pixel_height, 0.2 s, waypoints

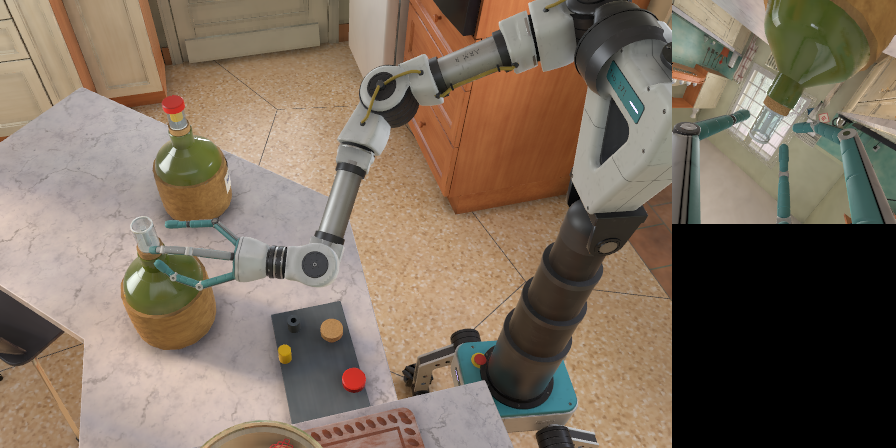R -324 854 658, -99 0 11, -11 1 -99, 59, tips 0 -65 199, 19 11 199, -19 11 200. Base. Camera 1137, 0 76 65, 100 0 0

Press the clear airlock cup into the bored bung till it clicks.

R171251290500500500501t500501500i500500500m500500500 B500500500
